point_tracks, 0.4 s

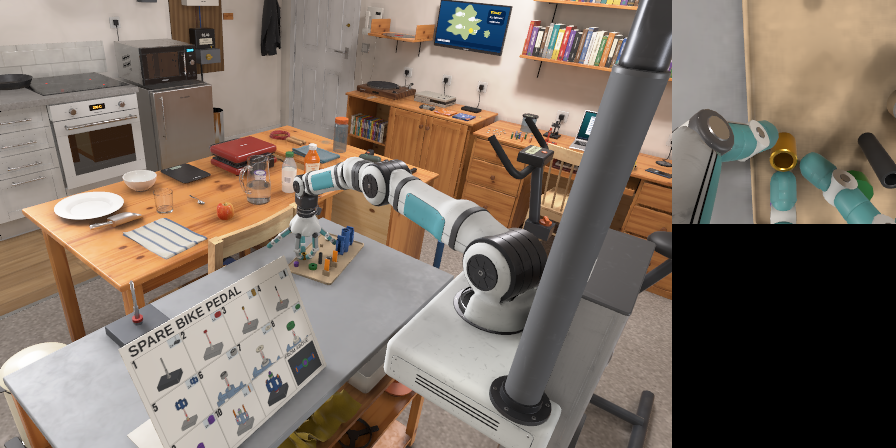R -108 98 1558, -7 88 48, 21 48 -85, 24, tips 0 -20 147, 112 -37 129, 11 16 146, -12 16 146, -113 -36 129. Base. Camera 1721, 7 -88 -47
0: (304.4, 220.8, 1.501)
1: (302.1, 248.5, 1.576)
2: (304.1, 255.4, 1.539)
3: (0.000, -0.020, 0.147)
4: (0.112, -0.037, 0.129)
5: (0.011, 0.016, 0.146)
6: (-0.012, 0.016, 0.146)
7: (-0.113, -0.036, 0.129)
base: (0.000, 0.000, 0.000)

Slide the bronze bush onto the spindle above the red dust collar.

0: (304.4, 220.8, 1.501)
1: (302.4, 249.4, 1.572)
2: (303.9, 254.6, 1.544)
3: (0.000, -0.014, 0.147)
4: (0.113, -0.037, 0.129)
5: (0.008, 0.012, 0.146)
6: (-0.009, 0.012, 0.146)
7: (-0.112, -0.036, 0.129)
